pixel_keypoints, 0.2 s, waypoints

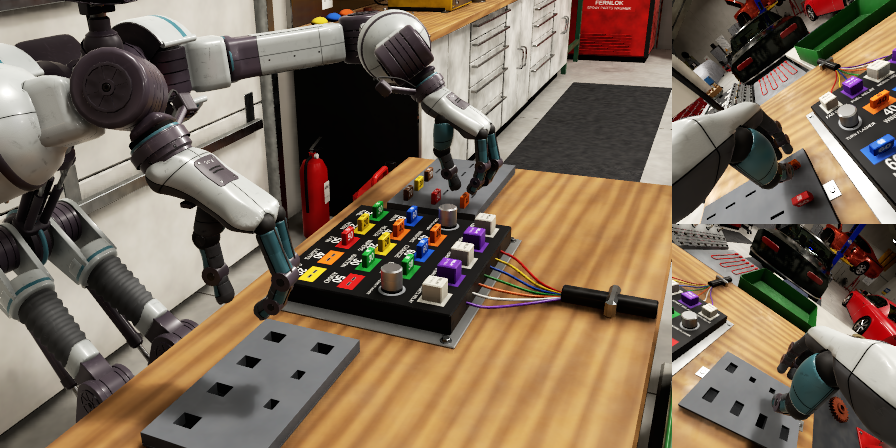R -99 75 812, 4 92 39, 89 14 -43, 37, tips 22 30 153, 33 87 155, 9 86 154. L 233 -78 1330, 9 93 37, -88 -10 46, 15, tips 21 -40 153, 34 -75 154, 9 -76 154. Base. Camera 525, -4 -92 -39

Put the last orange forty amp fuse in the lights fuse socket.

R400448500387593501434608499t500500500i500500500m500500500 L625345503616441504637443502t500500500i500500500m501500500 B500500500
